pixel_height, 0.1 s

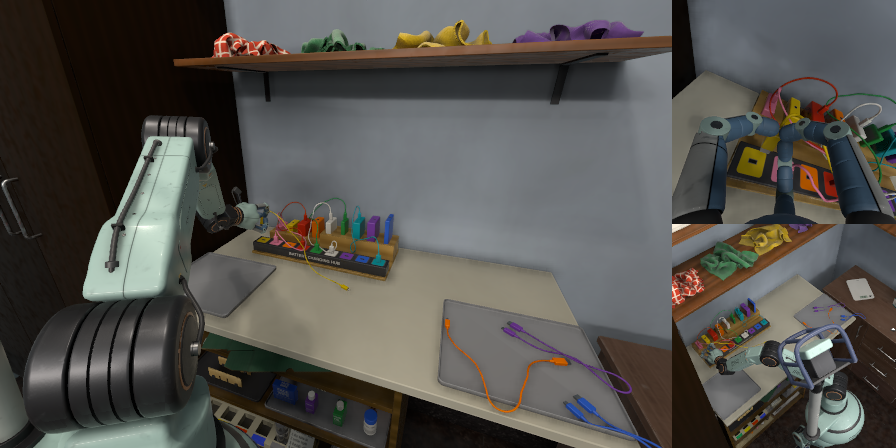R -258 411 1026, 39 34 86, 91 2 -42, 5, tips 0 -15 132, 1 2 132, -12 8 132. Base. Camera 551, 0 40 92, 100 0 0

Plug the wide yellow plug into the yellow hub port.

R264216137500500500495t500504498i498498497m503498498 B500500500
